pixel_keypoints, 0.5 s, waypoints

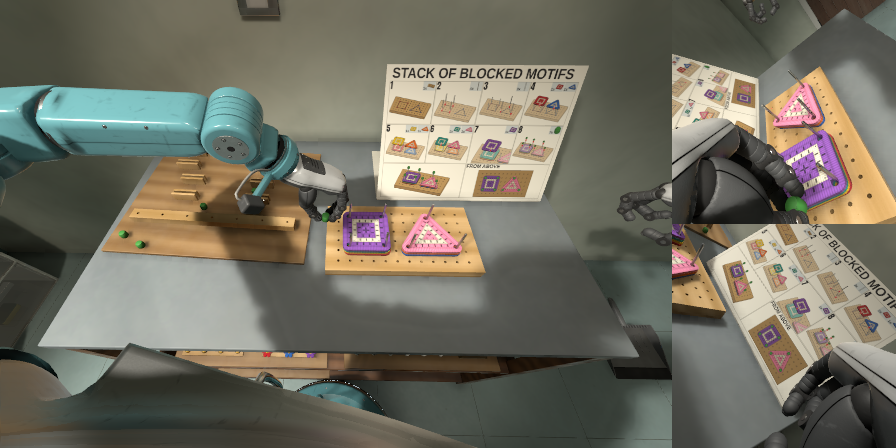R 552 6 483, -7 48 87, -50 -77 39, 9, tips 18 30 107, 18 64 107, 7 43 74. L -22 -18 487, -1 57 82, -96 22 -16, 8, tips 15 -35 124, 24 -60 125, 6 -58 126. Base. Head 14 55. Camera 521, 0 -57 -82

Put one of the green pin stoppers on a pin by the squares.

R870445500802514497785492502t500500500i500500500m500500500 L517428492508499497519497490t500493498i499503499m500504499 B500500500 E500500
